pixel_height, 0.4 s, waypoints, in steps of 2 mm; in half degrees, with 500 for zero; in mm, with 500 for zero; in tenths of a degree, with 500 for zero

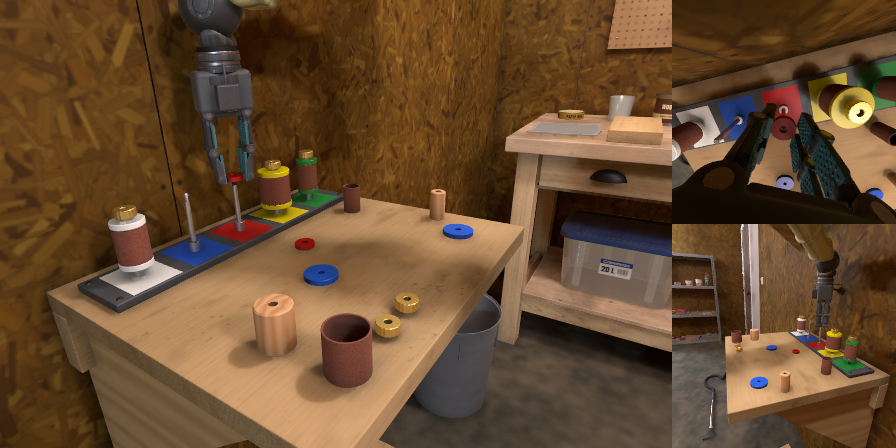R -173 167 674, -1 100 1, 91 0 41, 30. Base. Camera 1165, -2 37 93, 100 4 0

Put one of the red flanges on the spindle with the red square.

R235198473500500500492 B500500500
